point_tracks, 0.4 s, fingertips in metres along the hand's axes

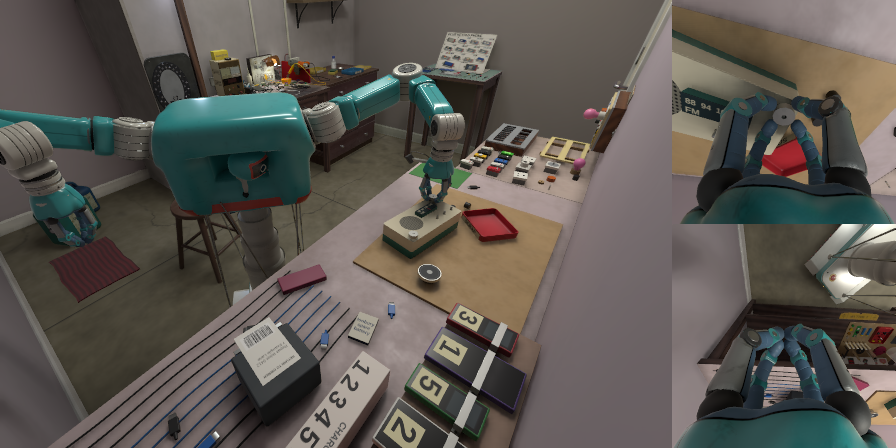R -551 32 677, 3 80 60, 99 -12 11, 5, tips 0 -9 124, 9 0 124, 0 9 123, -9 0 123. L 298 -86 954, 2 80 60, -31 -57 76, 27, tips 0 20 123, 20 0 123, 0 -20 123, -20 0 123. Base. Camera 598, -2 -80 -60
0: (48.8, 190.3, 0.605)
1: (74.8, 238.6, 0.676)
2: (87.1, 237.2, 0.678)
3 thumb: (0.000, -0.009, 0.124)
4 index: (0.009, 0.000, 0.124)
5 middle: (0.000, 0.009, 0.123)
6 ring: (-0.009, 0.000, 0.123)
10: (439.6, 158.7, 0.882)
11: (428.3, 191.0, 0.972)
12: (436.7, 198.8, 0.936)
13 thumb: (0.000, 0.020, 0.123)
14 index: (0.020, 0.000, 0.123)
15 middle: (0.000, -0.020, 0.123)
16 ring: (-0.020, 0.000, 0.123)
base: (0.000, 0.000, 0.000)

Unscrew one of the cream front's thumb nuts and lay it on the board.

0: (48.7, 190.4, 0.605)
1: (75.0, 238.7, 0.676)
2: (86.9, 237.3, 0.678)
3 thumb: (0.000, -0.009, 0.123)
4 index: (0.010, 0.000, 0.123)
10: (439.4, 158.9, 0.883)
11: (428.8, 193.4, 0.963)
12: (435.7, 196.7, 0.947)
13 thumb: (0.000, 0.014, 0.121)
14 index: (0.012, 0.000, 0.121)
15 middle: (0.000, -0.012, 0.121)
16 ring: (-0.013, 0.000, 0.121)
